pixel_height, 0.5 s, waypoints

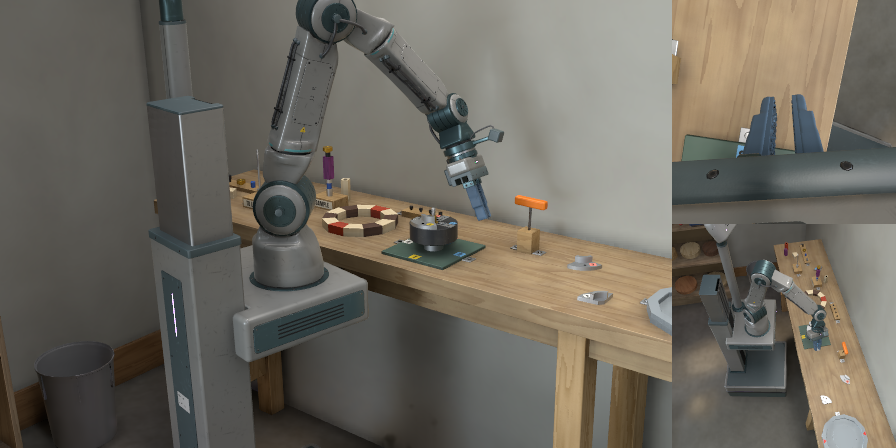R 286 594 1785, 30 90 -30, -44 -15 -89, 13. Base. Camera 720, -1 32 95, 100 4 0

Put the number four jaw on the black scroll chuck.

R568245100518454537500
